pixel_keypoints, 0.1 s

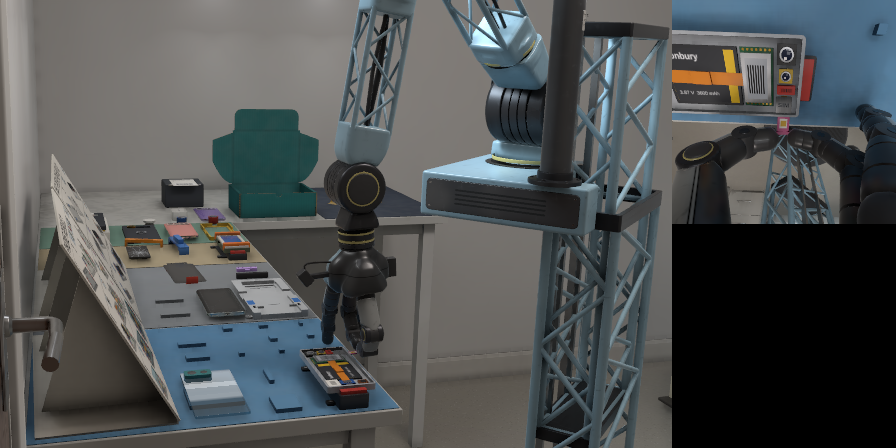R 41 208 1457, 4 97 22, -28 -20 94, 9, tips 0 -19 158, 30 95 176, 0 14 161, -30 94 176. Base. Camera 1336, 3 -98 -21

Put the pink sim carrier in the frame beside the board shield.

R520582500524688503521682497t500508495i500501500m500487492r500501500 B500500500
